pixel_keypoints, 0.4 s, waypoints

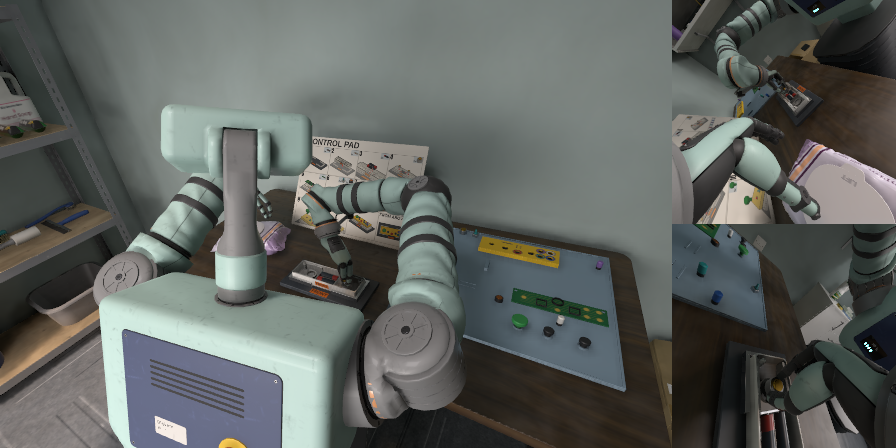R 22 137 837, 10 86 49, 33 44 -83, 8, tips 13 25 104, 14 53 105, 5 38 52. L -241 -33 992, 10 85 51, -88 -17 45, 81, tips 13 10 103, 18 -89 104, 3 -90 105. Base. Camera 1342, -9 -85 -52

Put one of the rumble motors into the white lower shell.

R504522501506579498509586507t501515495i501486495m500500500 L408425500405478500431486500 B500500500
